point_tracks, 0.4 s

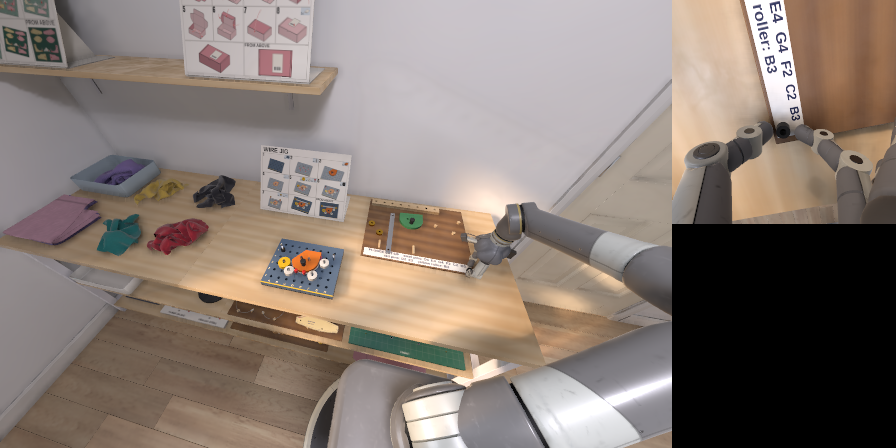R 510 165 845, -6 65 76, 46 -66 60, 26, tips 0 -26 176, 30 124 157, 0 23 178, -30 125 157. Base. Camera 758, 0 -69 -72
0: (488.4, 248.8, 0.754)
1: (469.6, 271.5, 0.831)
2: (470.8, 262.1, 0.859)
3: (0.000, -0.026, 0.176)
4: (0.030, 0.124, 0.157)
5: (0.000, 0.023, 0.178)
6: (-0.030, 0.125, 0.157)
base: (0.000, 0.000, 0.000)

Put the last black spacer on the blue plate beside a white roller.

0: (488.5, 248.8, 0.754)
1: (469.9, 269.9, 0.836)
2: (470.6, 263.7, 0.854)
3: (0.000, -0.016, 0.176)
4: (0.030, 0.125, 0.156)
5: (0.000, 0.016, 0.179)
